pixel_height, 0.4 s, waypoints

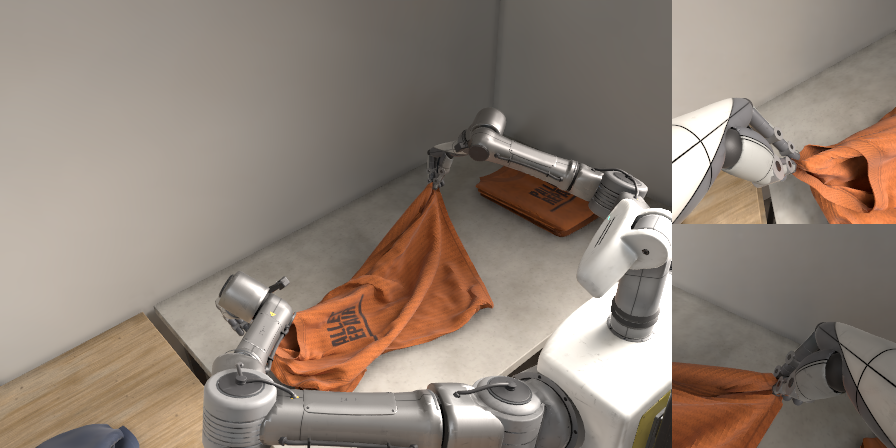R 184 1019 1515, -22 97 -14, -62 -2 79, 0, tips 19 51 134, 27 58 137, 4 50 134, -11 51 132. L -275 1041 1049, 12 98 12, 61 2 -79, 0, tips 18 -48 133, 28 -59 137, 5 -43 130, -11 -50 131. Base. Camera 1195, -5 60 80, 100 8 0

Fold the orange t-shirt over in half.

R423195113499501499500t506540477i491472486m501490494r500501500 L240328094499499499500t505465479i489529486m501502499r500499500 B500501500
